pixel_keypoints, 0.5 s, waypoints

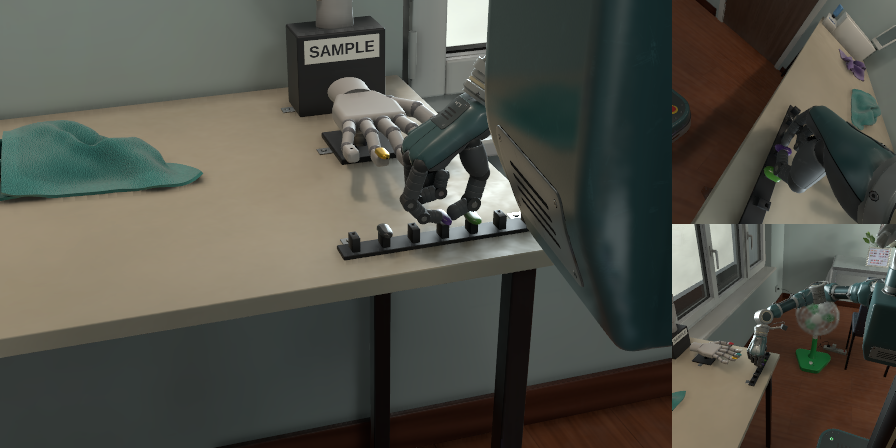R 116 -2 1112, 3 89 45, -96 15 -25, 1, tips 17 34 107, 19 55 108, 6 44 68, -10 41 60, -21 41 54. Base. Camera 534, -2 -89 -46

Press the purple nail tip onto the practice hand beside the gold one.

R601341505611494500598498501t501504498i500497499m500500500r500500500l500500500 B500500500
